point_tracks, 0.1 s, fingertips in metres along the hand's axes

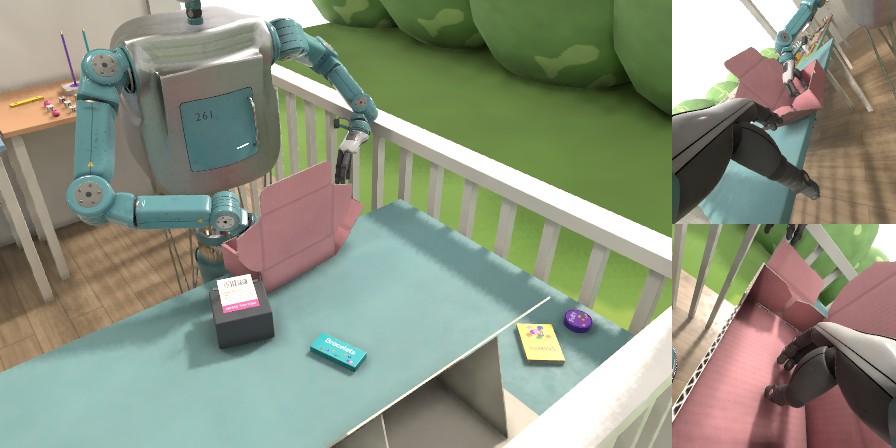R -150 95 1410, 6 83 56, 90 -29 33, 36, tips 15 21 124, 21 72 125, 4 72 125. L 26 -134 1623, -9 97 24, 27 -21 94, 96, tips 20 8 125, 21 -109 123, 4 -109 125. Base. Camera 1628, -2 -84 -55
0: (269.6, 221.2, 1.343)
1: (265.1, 264.1, 1.401)
2: (285.8, 257.2, 1.419)
3 thumb: (0.015, 0.021, 0.124)
4 index: (0.021, 0.072, 0.125)
5 middle: (0.004, 0.072, 0.125)
10: (347.8, 135.2, 1.594)
11: (349.0, 174.2, 1.678)
12: (338.7, 179.5, 1.569)
13 thumb: (0.020, 0.008, 0.125)
14 index: (0.021, -0.109, 0.123)
15 middle: (0.004, -0.109, 0.125)
base: (0.000, 0.000, 0.000)

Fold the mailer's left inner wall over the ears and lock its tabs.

0: (269.2, 223.9, 1.346)
1: (265.9, 266.3, 1.406)
2: (285.1, 259.7, 1.423)
3 thumb: (0.013, 0.025, 0.125)
5 middle: (0.005, 0.072, 0.125)
10: (348.1, 135.4, 1.594)
11: (349.2, 174.4, 1.678)
12: (338.9, 179.7, 1.569)
13 thumb: (0.016, 0.012, 0.123)
14 index: (0.021, -0.105, 0.124)
15 middle: (0.004, -0.106, 0.125)
